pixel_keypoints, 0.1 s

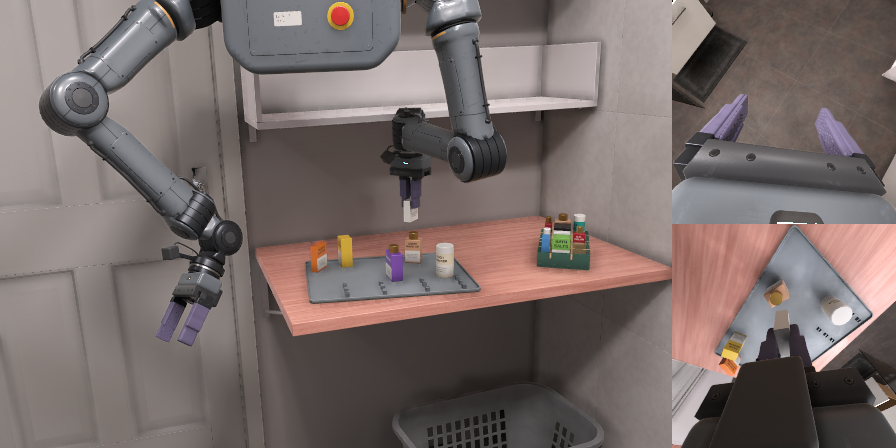R 194 -56 1598, 4 96 26, 81 12 -57, 18. L -301 210 1154, -34 87 -35, -61 8 79, 94. Base. Camera 536, -4 -97 -25

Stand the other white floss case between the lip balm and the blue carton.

R593398501588466500599468503 L366579500 B500500500
